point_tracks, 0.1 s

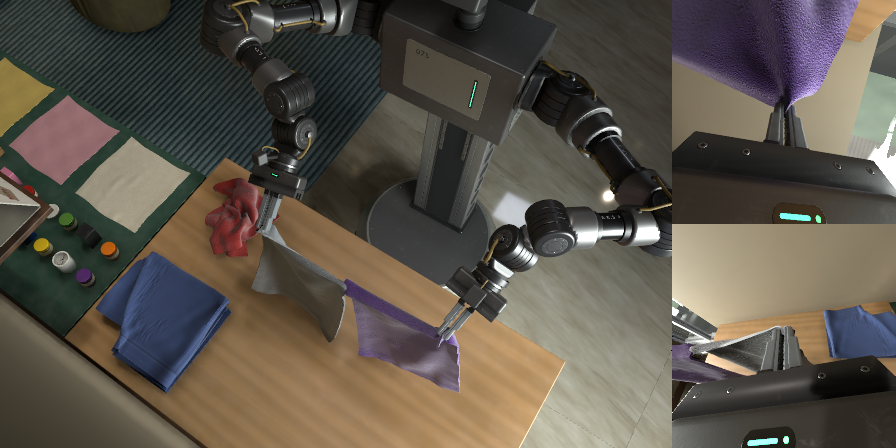R -153 0 1374, -31 95 8, -90 -32 29, 4. L 213 209 1256, -59 78 18, 75 62 -24, 4. Base. Camera 2482, -3 -45 -89
0: (280.4, 169.1, 1.365)
1: (268.1, 224.6, 1.371)
2: (258.3, 221.0, 1.378)
10: (483.6, 283.0, 1.235)
11: (449.4, 334.5, 1.253)
12: (439.6, 326.3, 1.259)
base: (0.000, 0.000, 0.000)

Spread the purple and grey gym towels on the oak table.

0: (279.2, 168.2, 1.366)
1: (266.3, 223.4, 1.372)
2: (258.1, 220.5, 1.377)
10: (485.6, 283.5, 1.235)
11: (451.1, 334.9, 1.252)
12: (441.7, 327.0, 1.258)
